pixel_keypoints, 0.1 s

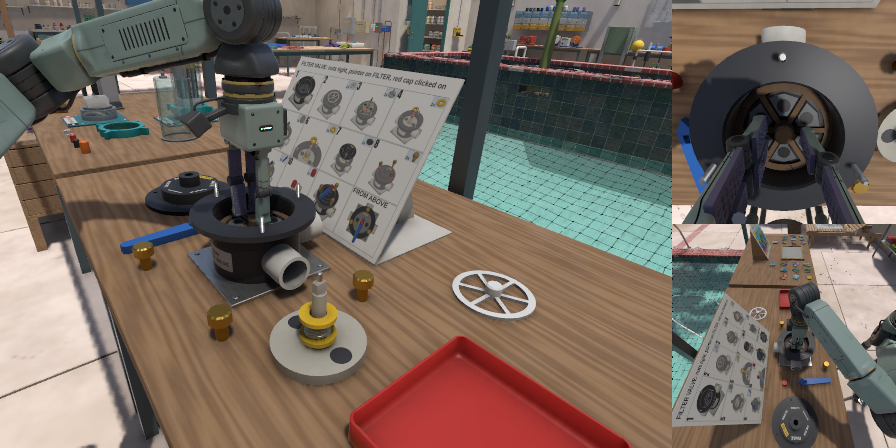R -116 -25 567, -4 89 45, 61 38 -69, 34. Camera 331, 3 -89 -45

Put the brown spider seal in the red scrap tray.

R414355508413473496425487517
